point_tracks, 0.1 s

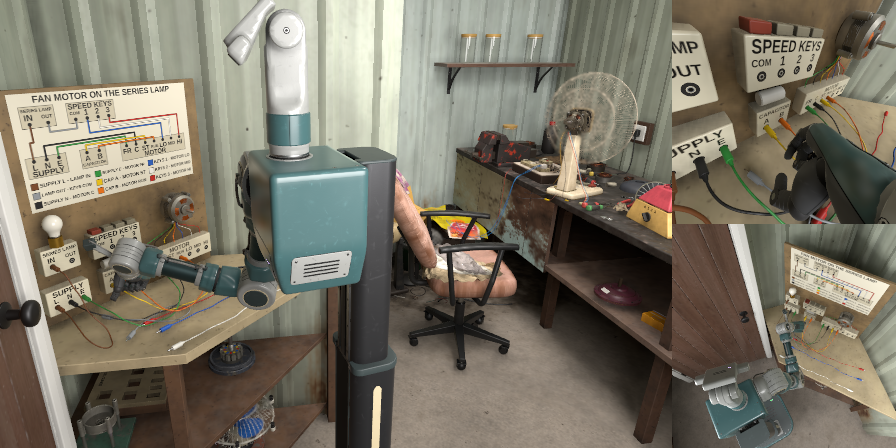R -595 197 1314, -44 83 34, 6 -35 93, 11, tips 18 29 106, 17 66 108, 6 44 74, -10 40 66, -22 39 59. Base. Camera 1520, 0 -94 -35
0: (131.5, 259.3, 1.273)
1: (115.9, 297.2, 1.299)
2: (121.3, 291.7, 1.328)
3: (0.018, 0.029, 0.106)
4: (0.017, 0.066, 0.108)
5: (0.006, 0.044, 0.074)
6: (-0.010, 0.040, 0.066)
7: (-0.022, 0.039, 0.059)
base: (0.000, 0.000, 0.000)

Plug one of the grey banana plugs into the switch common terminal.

0: (127.0, 266.4, 1.272)
1: (112.1, 303.1, 1.303)
2: (118.8, 297.5, 1.332)
3: (0.018, 0.028, 0.107)
4: (0.017, 0.065, 0.108)
6: (-0.010, 0.040, 0.065)
